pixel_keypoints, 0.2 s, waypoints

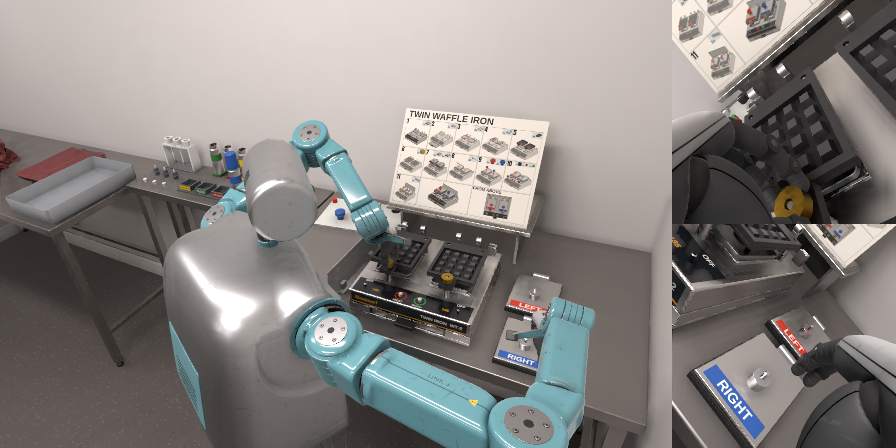R 425 270 990, 9 84 54, 29 -54 79, 96, tips 15 -24 117, 21 117 118, 4 117 118. L 135 100 1237, 8 84 54, -29 54 -79, 14, tips 14 -32 123, 28 -60 124, 3 -62 123. Base. Camera 909, -9 -84 -54

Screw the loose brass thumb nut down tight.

R709627501702722501699661501t499501500i500499501m500500501 L549496502549557506552551496t509456474i491523489m502521489 B500500500
